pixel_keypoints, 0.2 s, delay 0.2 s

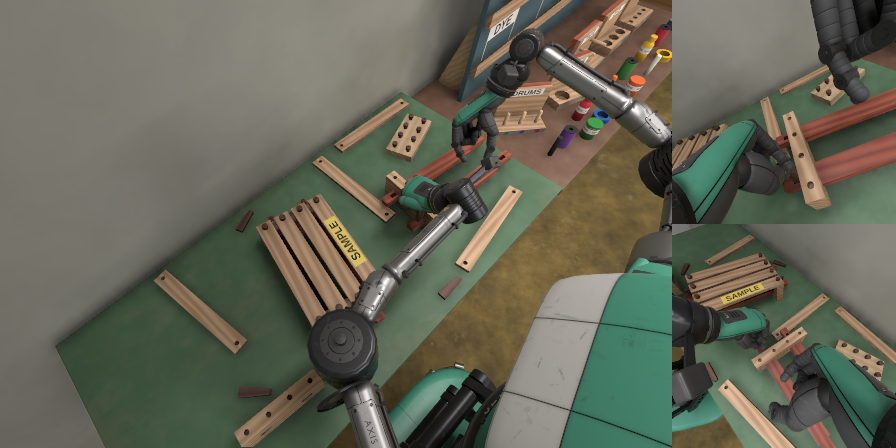R 300 -148 788, 27 86 44, -83 -2 55, 19, tips 15 23 124, 15 70 126, 6 43 74, -10 40 66, -21 39 59. L 203 -47 858, 20 35 92, 69 61 -38, 0, tips 10 -43 122, 17 -48 124, 6 -45 63, -10 -43 56, -22 -42 51. Base. Camera 828, -6 -52 -85

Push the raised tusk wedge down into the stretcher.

R630313505647394502626396506t500500500i499501499m500500500r500500500l500500500 L583447537587486530579475533t510465479i508535476m500500500r500500500l500500500 B500500500
